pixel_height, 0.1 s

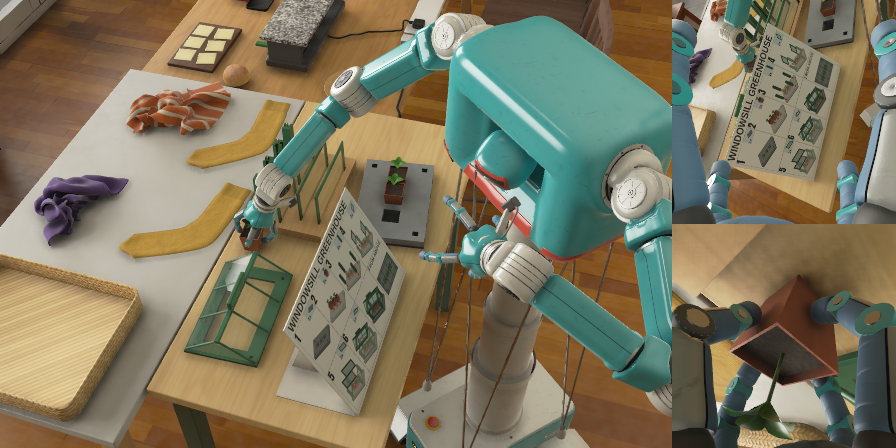R -267 1520 1385, -35 93 7, -24 -2 -97, 47, tips 0 -29 124, 32 0 123, 0 31 124, -32 0 123. L 183 1046 934, -31 51 80, 90 -13 42, 126, tips 0 73 123, 73 0 123, 0 -73 123, -73 0 123. Base. Camera 1564, -2 73 68, 100 3 0

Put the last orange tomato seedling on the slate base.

R251233045500500500483t500502500i498500500m500496500r503500500 L461237518 B500500500
